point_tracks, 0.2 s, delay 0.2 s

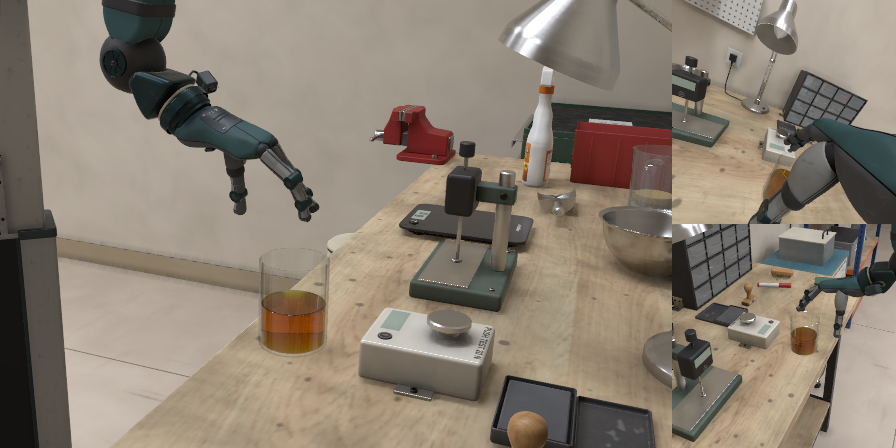R -77 -22 872, 33 86 40, 76 1 -65, 96, tips 15 -12 123, 21 106 124, 4 106 125. Camera 1285, 4 -96 -29
0: (232.9, 113.7, 0.824)
1: (238.8, 205.0, 0.910)
2: (306.4, 204.6, 0.834)
3: (0.015, -0.012, 0.123)
4: (0.021, 0.106, 0.124)
5: (0.004, 0.106, 0.125)

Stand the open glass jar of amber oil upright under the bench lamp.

0: (227.7, 121.7, 0.752)
1: (243.6, 211.8, 0.848)
2: (300.7, 227.0, 0.758)
